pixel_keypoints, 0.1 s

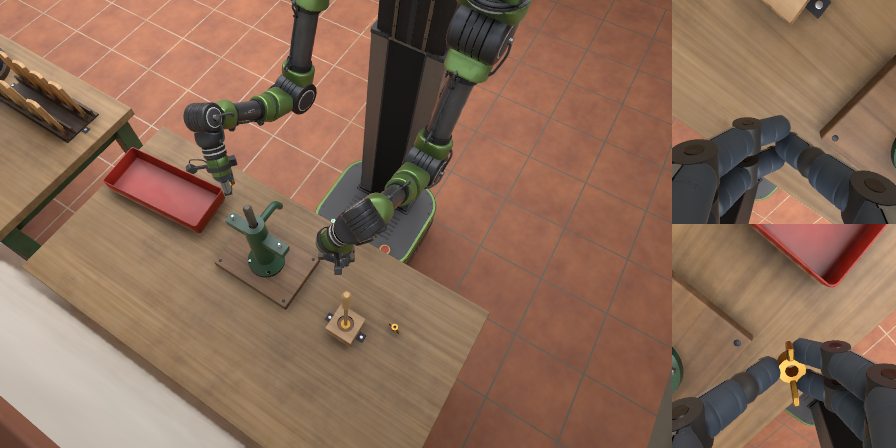R -308 -111 1307, -1 40 92, -27 -88 38, 7, tips 0 -11 145, 12 13 146, -12 14 146. L 4 94 1196, 6 45 89, -100 4 5, 0, tips 0 3 145, 12 -5 146, -12 -6 146. Base. Camera 2101, -1 -45 -89

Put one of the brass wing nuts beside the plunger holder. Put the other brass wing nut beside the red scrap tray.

R384411507393448508392440505t500508497i500494498m500491497 L498521499495551498505551498t500512502i500489502m500489502 B500500500
